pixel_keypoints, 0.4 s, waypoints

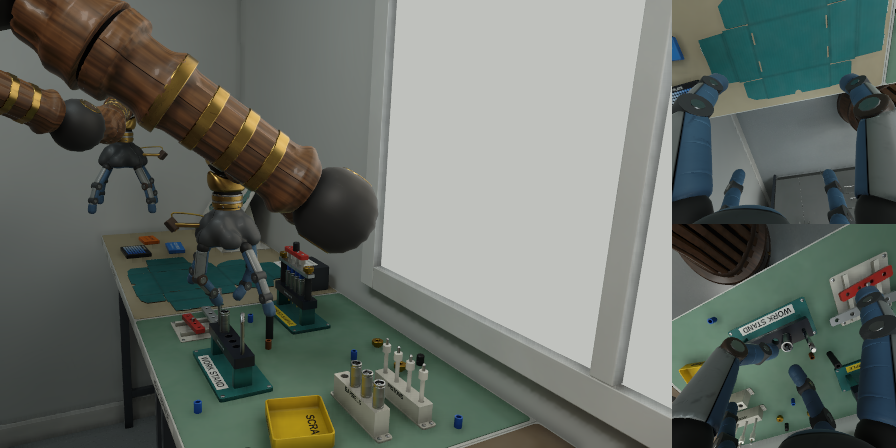R -219 144 1066, -4 98 21, 67 -13 73, 28, tips 0 -24 178, 127 0 171, 0 23 178, -127 0 171. L -621 -61 1549, -4 98 20, 88 13 -46, 195, tips 0 110 179, 110 0 179, 0 -110 179, -110 0 179. Camera 520, 4 -98 -20

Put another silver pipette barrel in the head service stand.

R427496449415590447436582453t500498501i518500486m500502501r482500487 L288407500316474500265461500
